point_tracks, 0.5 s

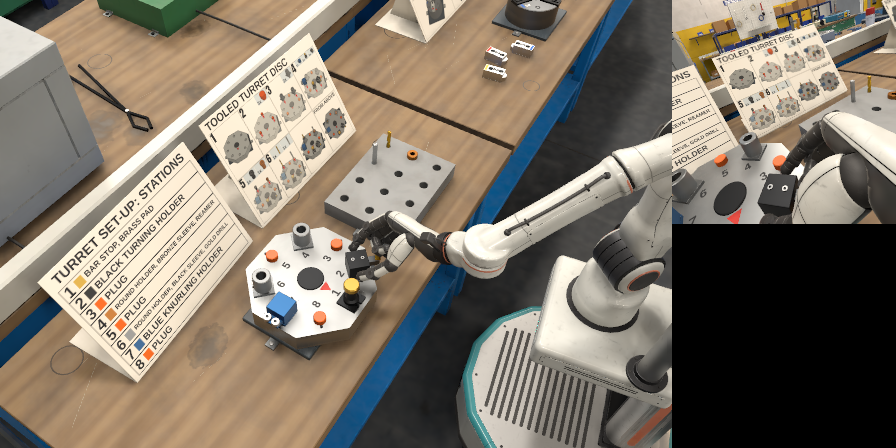R 53 77 1369, -74 53 41, -19 -76 62, 36, tips 21 27 177, 21 106 178, 9 62 105, -14 57 93, -30 56 85. Base. Camera 1223, -1 -62 -78
0: (402.7, 229.8, 1.319)
1: (362.0, 269.0, 1.351)
2: (356.5, 248.5, 1.386)
3: (0.021, 0.027, 0.177)
4: (0.021, 0.106, 0.178)
5: (0.009, 0.062, 0.105)
6: (-0.014, 0.057, 0.093)
7: (-0.030, 0.056, 0.085)
base: (0.000, 0.000, 0.000)

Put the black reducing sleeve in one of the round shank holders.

0: (404.8, 214.1, 1.279)
1: (362.8, 254.9, 1.311)
2: (357.1, 234.2, 1.346)
4: (0.021, 0.107, 0.178)
